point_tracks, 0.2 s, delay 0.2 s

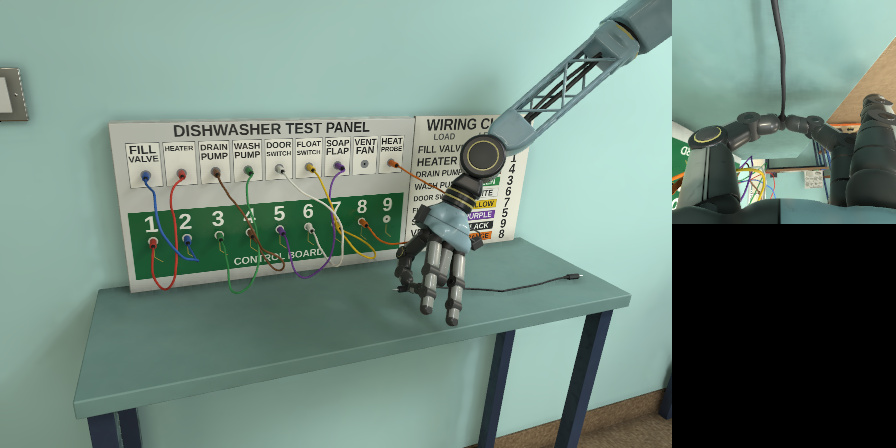R 140 123 889, -48 88 7, 34 26 -90, 5, tips 0 -17 157, 30 108 170, 0 11 161, -30 108 170. Camera 450, 3 -94 -34
0: (439.2, 232.4, 0.880)
1: (405.0, 284.9, 0.900)
2: (411.4, 290.0, 0.878)
3: (0.000, -0.017, 0.157)
4: (0.030, 0.108, 0.170)
5: (0.000, 0.011, 0.161)
6: (-0.030, 0.108, 0.170)

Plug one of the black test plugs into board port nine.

0: (439.6, 225.7, 0.875)
1: (406.0, 279.2, 0.893)
2: (411.1, 283.1, 0.874)
3: (0.000, -0.009, 0.154)
4: (0.030, 0.104, 0.172)
5: (0.000, -0.004, 0.152)
6: (-0.030, 0.107, 0.171)
